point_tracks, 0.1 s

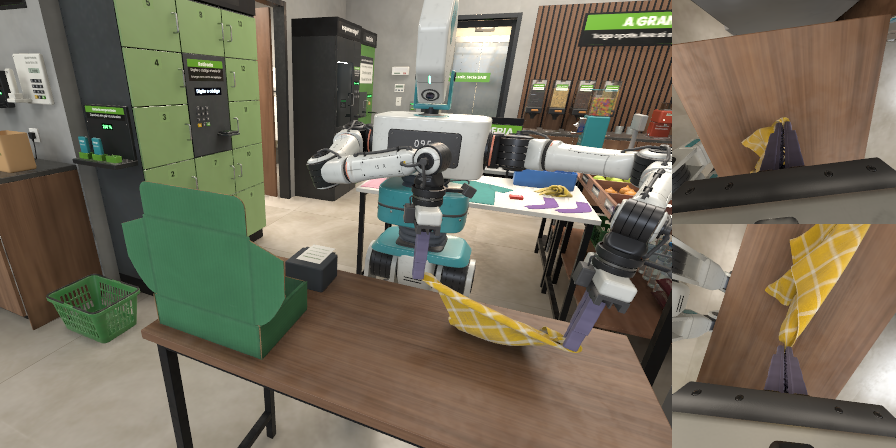R 187 110 825, -3 93 36, -12 35 -93, 2. L 456 227 702, -17 90 40, -38 31 -87, 3. Base. Camera 558, 2 -93 -36
0: (423.4, 222.0, 0.782)
1: (416.7, 269.0, 0.835)
2: (417.7, 273.7, 0.814)
10: (598.7, 289.0, 0.655)
11: (571.4, 343.9, 0.692)
12: (569.3, 336.9, 0.712)
base: (0.000, 0.000, 0.000)

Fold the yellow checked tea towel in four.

0: (420.2, 214.2, 0.767)
1: (413.4, 263.5, 0.816)
2: (414.0, 267.7, 0.796)
10: (599.1, 273.6, 0.642)
11: (574.1, 332.0, 0.676)
12: (571.4, 324.4, 0.699)
